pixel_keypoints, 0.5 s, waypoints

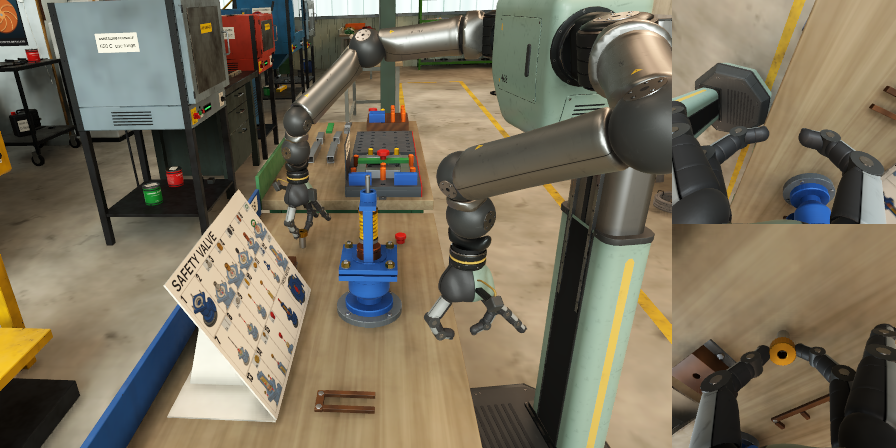R -97 17 1454, 4 91 41, 58 -36 74, 25, tips 0 -24 145, 23 97 134, 0 19 146, -23 97 134. L 224 198 913, 4 91 41, -97 13 -20, 30, tips 0 25 129, 23 -102 129, 0 -23 131, -23 -102 129. Base. Camera 1434, -4 -91 -40

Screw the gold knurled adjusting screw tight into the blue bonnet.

R469417445468483450475478443t500520493i500487508m500471487r500491506 L628577500611668500637661500t500501500i500500500m500500500r500500500
